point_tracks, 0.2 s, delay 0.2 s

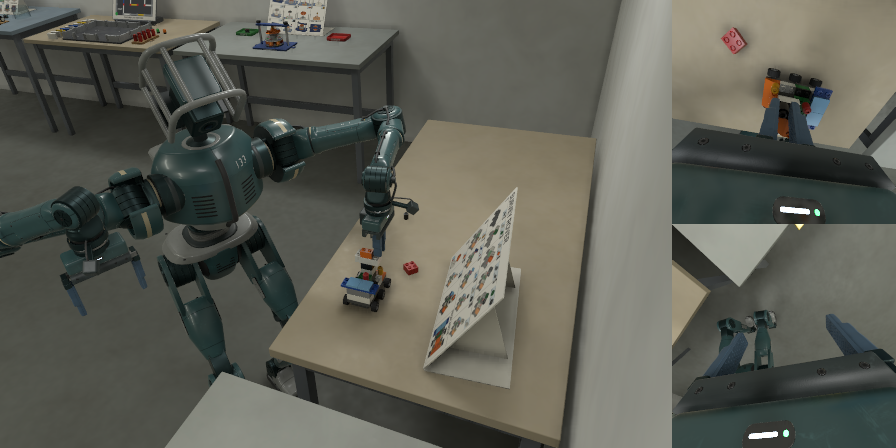R -445 141 1057, 7 81 58, -81 38 -44, 110. L 112 65 1369, 7 82 57, -40 55 -73, 14. Base. Camera 996, -7 -81 -58
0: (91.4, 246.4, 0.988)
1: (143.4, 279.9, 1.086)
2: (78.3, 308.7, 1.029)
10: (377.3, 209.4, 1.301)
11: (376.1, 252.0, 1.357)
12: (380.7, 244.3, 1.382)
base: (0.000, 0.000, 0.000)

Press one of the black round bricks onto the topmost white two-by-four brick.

0: (91.6, 246.3, 0.988)
1: (143.5, 279.8, 1.086)
2: (78.4, 308.6, 1.028)
10: (377.4, 209.8, 1.301)
11: (377.1, 250.8, 1.362)
12: (379.8, 246.2, 1.377)
